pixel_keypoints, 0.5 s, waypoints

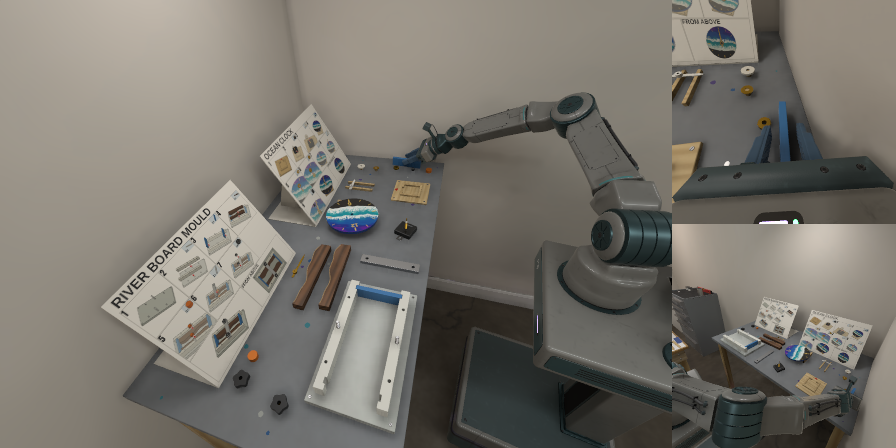R 299 -274 1274, -66 21 72, 41 -71 57, 35. Base. Camera 704, -9 -74 -66

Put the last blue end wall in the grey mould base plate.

R595380488569399497570395481 B500500500
